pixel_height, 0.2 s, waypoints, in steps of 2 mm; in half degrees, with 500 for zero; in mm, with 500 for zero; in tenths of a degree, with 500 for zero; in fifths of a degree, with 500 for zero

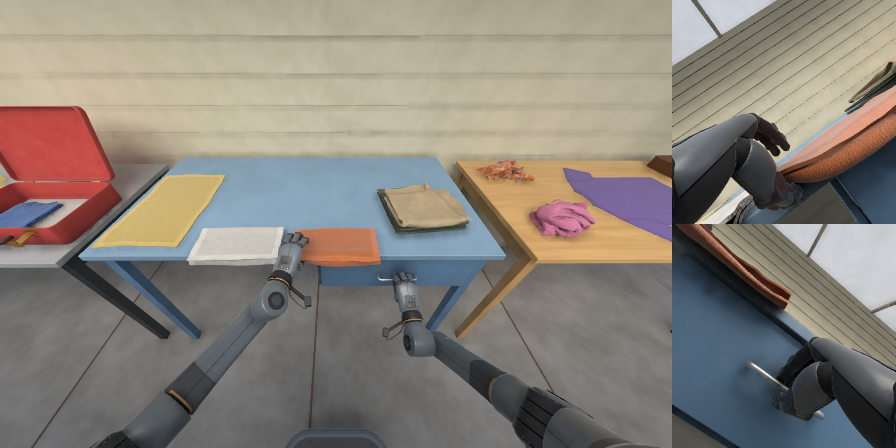R 221 718 467, -3 48 88, -1 -88 48, 8, tips 17 33 123, 24 57 125, 6 57 125, -14 58 121. L -110 573 486, 15 62 77, -10 79 -61, 52, tips 17 -11 123, 26 -78 124, 6 -82 125, -16 -81 121. Base. Head 0 43. Camera 1418, 0 68 73, 100 0 0

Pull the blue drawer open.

R394279350500500500493t500504500i500498499m500497499r500499500 L302250423499500501493t500496500i500503500m500505500r500505500 B500500500
